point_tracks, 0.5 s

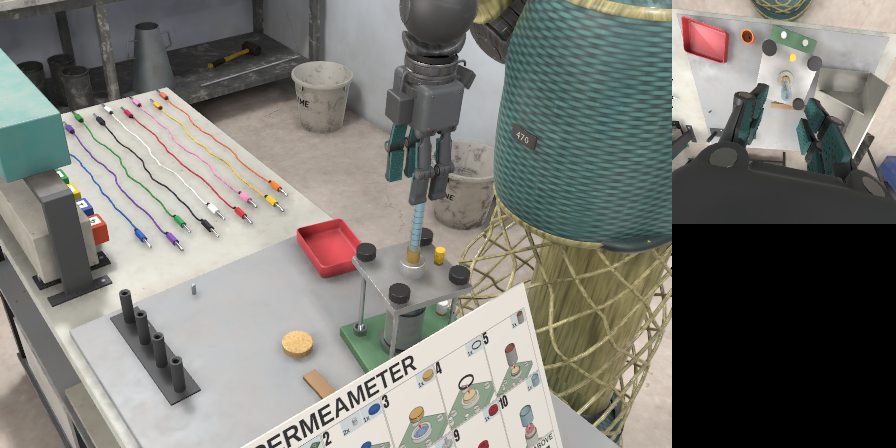R 106 -62 914, -4 81 59, 44 55 -72, 49. Base. Camera 840, 4 -81 -59
0: (425.8, 94.1, 0.844)
1: (401.7, 164.1, 0.939)
2: (428.8, 190.0, 0.889)
base: (0.000, 0.000, 0.000)

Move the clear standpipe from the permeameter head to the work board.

0: (421.5, 127.9, 0.870)
1: (401.5, 195.8, 0.960)
2: (421.3, 216.0, 0.922)
